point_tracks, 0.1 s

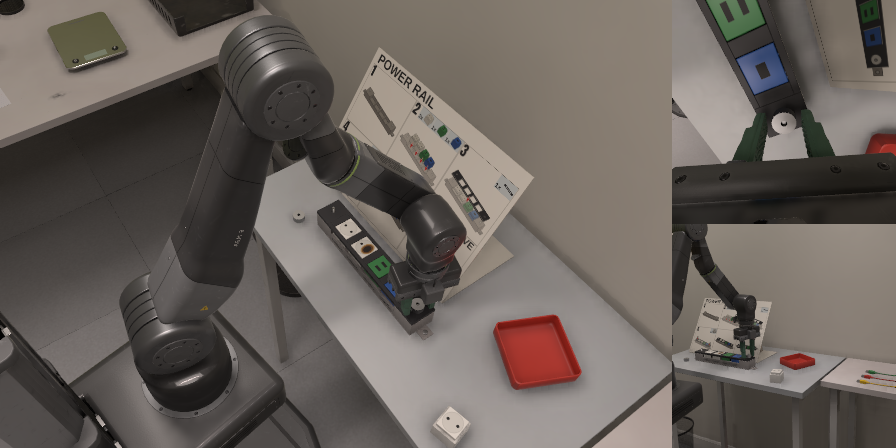R 146 143 1077, 0 60 80, 95 -24 18, 36. Camera 1005, 0 -61 -80
0: (425.1, 266.2, 0.981)
1: (402.3, 307.1, 1.072)
2: (431.6, 298.9, 1.082)

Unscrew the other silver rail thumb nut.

0: (425.1, 265.9, 0.981)
1: (410.8, 304.2, 1.075)
2: (423.1, 301.2, 1.079)
